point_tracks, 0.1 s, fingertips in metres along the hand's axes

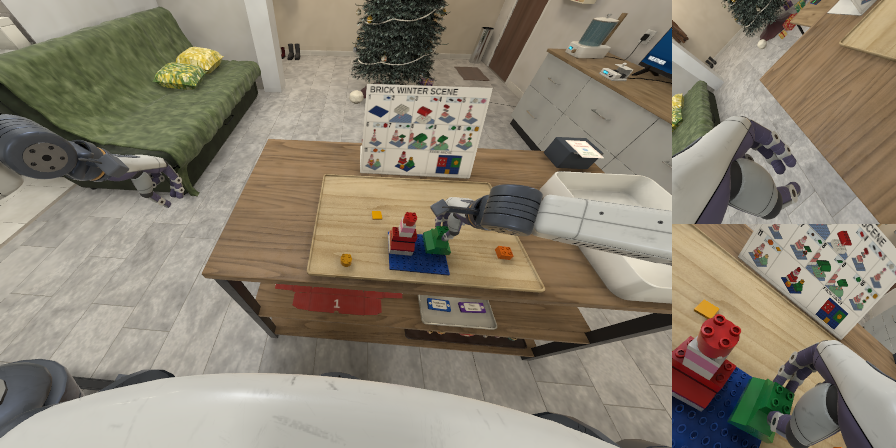R 281 17 585, 0 62 78, 11 -78 62, 25, tips 14 27 124, 24 67 125, 5 67 124, -10 43 56, -22 41 51. L -391 -62 529, 0 62 78, -26 76 -60, 16, tips 15 -31 124, 24 -62 126, 6 -62 125, -10 -40 66, -22 -39 60. Base. Head 5 51. Camera 1365, 0 -63 -78
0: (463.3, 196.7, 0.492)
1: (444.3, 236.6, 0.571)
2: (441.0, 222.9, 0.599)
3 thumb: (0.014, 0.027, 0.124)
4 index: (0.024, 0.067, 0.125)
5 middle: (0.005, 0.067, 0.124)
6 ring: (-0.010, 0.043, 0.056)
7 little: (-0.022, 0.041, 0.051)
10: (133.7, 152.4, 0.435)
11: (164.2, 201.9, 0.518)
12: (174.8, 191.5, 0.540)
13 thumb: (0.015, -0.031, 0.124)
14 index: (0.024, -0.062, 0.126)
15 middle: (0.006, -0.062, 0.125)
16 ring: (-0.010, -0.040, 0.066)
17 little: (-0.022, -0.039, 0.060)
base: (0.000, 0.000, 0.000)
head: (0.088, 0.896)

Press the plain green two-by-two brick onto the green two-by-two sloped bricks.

0: (459.4, 202.8, 0.507)
1: (441.0, 238.6, 0.591)
2: (438.9, 229.7, 0.610)
3 thumb: (0.019, 0.067, 0.105)
4 index: (0.021, 0.046, 0.117)
5 middle: (0.005, 0.048, 0.116)
6 ring: (-0.010, 0.044, 0.055)
7 little: (-0.021, 0.041, 0.051)
10: (134.3, 152.3, 0.436)
11: (164.6, 201.7, 0.519)
12: (175.2, 191.4, 0.541)
13 thumb: (0.015, -0.032, 0.124)
15 middle: (0.006, -0.063, 0.126)
17 little: (-0.021, -0.039, 0.060)
